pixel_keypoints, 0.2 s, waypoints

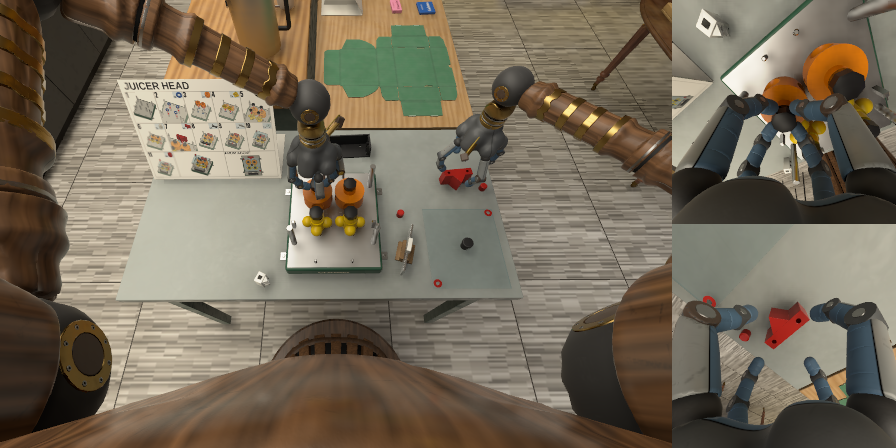R 389 -179 915, 0 44 90, -10 -90 43, 104, tips 0 -62 179, 61 0 179, 0 62 179, -62 0 179. L -53 -112 836, -1 44 90, 98 -16 9, 31, tips 0 25 178, 24 0 178, -1 -26 178, -26 0 178. Base. Head 0 64. Camera 837, 0 -43 -90

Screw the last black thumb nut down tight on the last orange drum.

R642370499632434502621389497t500501500i501500500m500500500r500500500 L478398499487436500473443498t500501500i501500500m499499500r499500500 B500500500 E498500
